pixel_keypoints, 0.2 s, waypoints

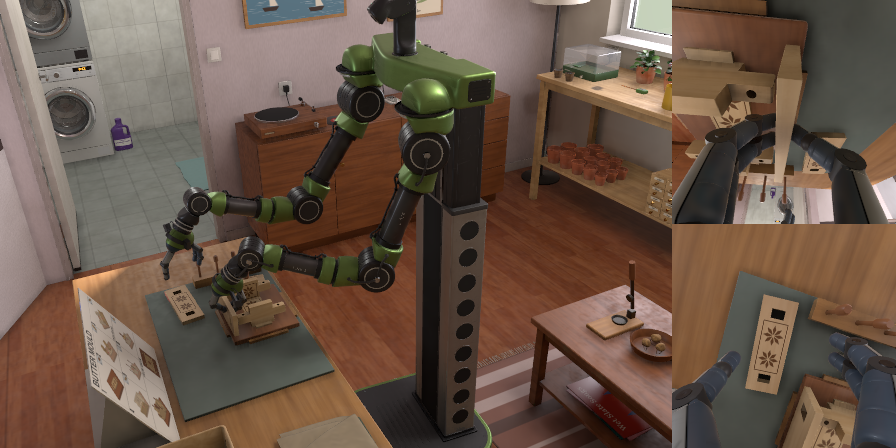R -483 136 1990, -9 79 61, 67 -41 62, 97, tips 0 -57 146, 12 57 147, -12 57 147. L -317 246 1868, -10 67 74, -92 23 -33, 8, tips 0 12 144, 12 -12 146, -12 -12 146. Base. Camera 1996, -5 -88 -47

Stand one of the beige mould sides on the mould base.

R336528519323586515360566508t500500500i500500500m500500500 L391587500389624501396622499t500475486i500521490m500522489 B500500500
